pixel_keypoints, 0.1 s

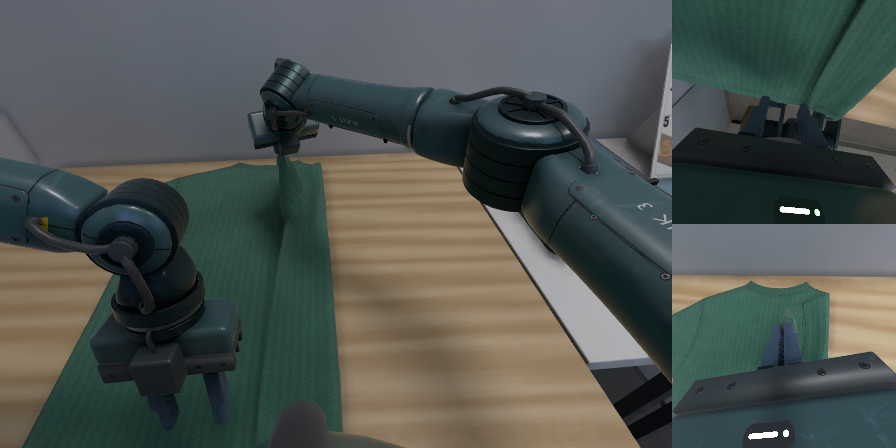R -110 -154 655, -22 13 97, 93 -26 25, 4. L -144 191 340, 3 91 41, 99 -7 8, 40. Base. Head -5 42. Camera 462, 0 -74 -67

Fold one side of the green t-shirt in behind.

R448344500439384501449381499 L316587518377715540318727535 B500500500
